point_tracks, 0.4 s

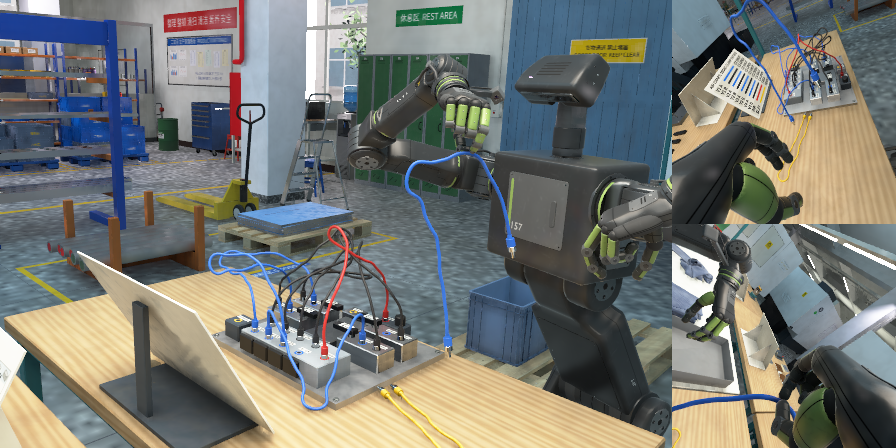R 227 -118 1048, -12 96 -23, 23 -20 -95, 0, tips 17 37 107, 20 51 108, 6 45 63, -10 43 56, -22 42 51. L 429 69 929, 5 90 44, 93 12 -34, 35, tips 15 -22 124, 24 -72 126, 6 -72 125, -10 -40 66, -22 -39 59. Base. Camera 612, 3 -97 -23
0: (473.4, 89.5, 1.076)
1: (465.8, 155.7, 1.057)
2: (470.9, 152.1, 1.038)
3: (0.017, 0.037, 0.107)
4: (0.020, 0.051, 0.108)
5: (0.006, 0.045, 0.063)
6: (-0.010, 0.043, 0.056)
7: (-0.022, 0.042, 0.051)
10: (631.8, 195.8, 0.876)
11: (639.0, 271.1, 0.920)
12: (599.5, 266.0, 0.939)
13: (0.015, -0.022, 0.124)
14: (0.024, -0.072, 0.126)
15: (0.006, -0.072, 0.125)
16: (-0.010, -0.040, 0.066)
17: (-0.022, -0.039, 0.059)
base: (0.000, 0.000, 0.000)

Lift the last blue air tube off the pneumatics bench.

0: (473.4, 89.5, 1.076)
1: (465.8, 155.7, 1.058)
2: (471.0, 151.9, 1.038)
3: (0.018, 0.045, 0.103)
4: (0.020, 0.044, 0.104)
6: (-0.010, 0.044, 0.056)
7: (-0.021, 0.041, 0.051)
13: (0.015, -0.021, 0.124)
